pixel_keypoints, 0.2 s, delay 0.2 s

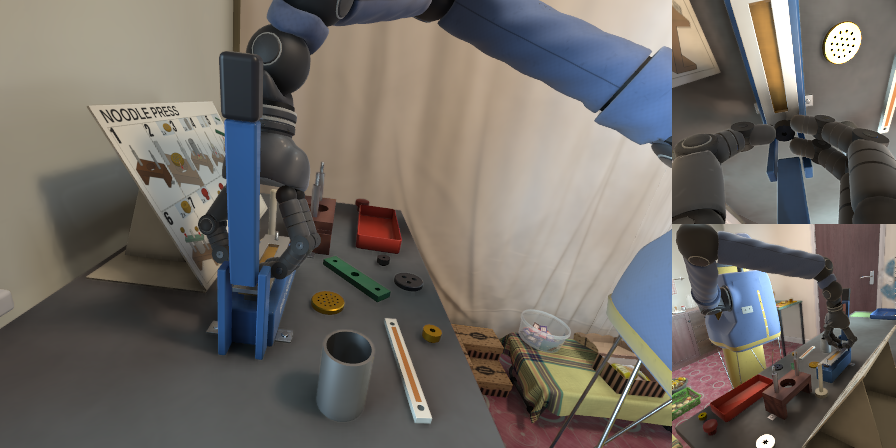R -106 62 438, -14 98 12, 96 16 -21, 16, tips 0 -21 158, 15 16 160, -15 18 160. Base. Camera 316, 12 -93 -36

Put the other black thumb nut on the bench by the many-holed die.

R423429498410567489427569508t500505498i500497499m500495498 B500500500
